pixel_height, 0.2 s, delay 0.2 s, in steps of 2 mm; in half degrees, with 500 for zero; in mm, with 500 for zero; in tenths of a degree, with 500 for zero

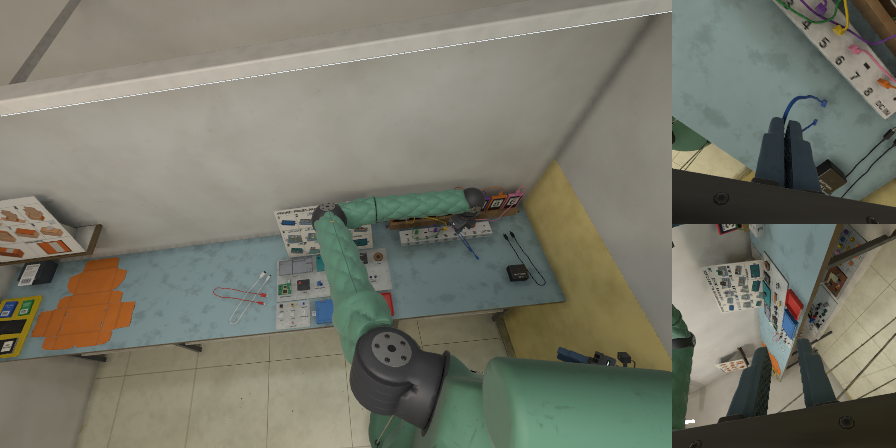R 578 1130 154, -72 43 54, 27 90 -35, 24. L 363 1162 632, 0 100 -1, 83 0 56, 3. Base. Camera 1422, -10 85 51, 99 11 0

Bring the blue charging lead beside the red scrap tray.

R561353146 L437248099500500500501 B500500500
